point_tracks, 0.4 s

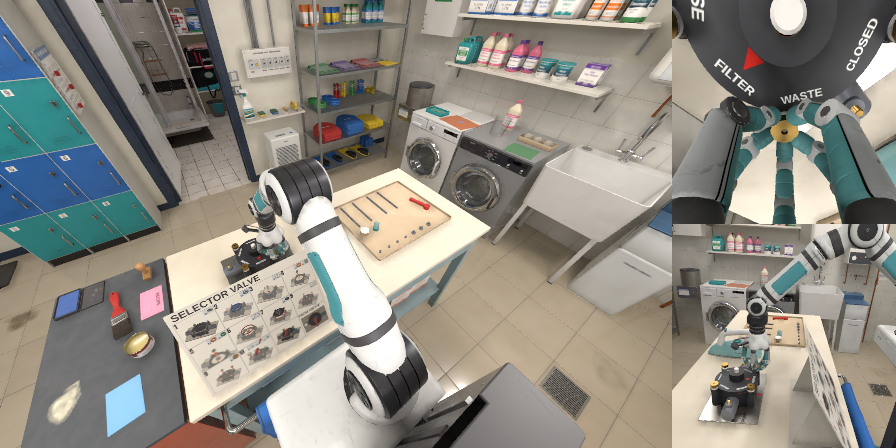R -251 115 960, -1 71 71, 90 -31 32, 21, tips 0 -19 145, 17 -6 145, 5 18 144, -10 15 146, -17 -6 145. Base. Head -33 44. Camera 856, 0 -71 -70
0: (268.5, 231.1, 0.875)
1: (269.3, 252.6, 0.953)
2: (279.1, 249.2, 0.966)
3: (0.000, -0.019, 0.145)
4: (0.017, -0.006, 0.145)
5: (0.005, 0.018, 0.144)
6: (-0.010, 0.015, 0.146)
7: (-0.017, -0.006, 0.145)
base: (0.000, 0.000, 0.000)
head: (-0.584, 0.776)

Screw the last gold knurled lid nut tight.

0: (268.3, 230.6, 0.872)
1: (268.8, 252.3, 0.951)
2: (279.1, 248.7, 0.964)
3: (0.000, -0.020, 0.145)
4: (0.018, -0.006, 0.145)
5: (0.005, 0.019, 0.144)
6: (-0.011, 0.016, 0.146)
7: (-0.018, -0.006, 0.145)
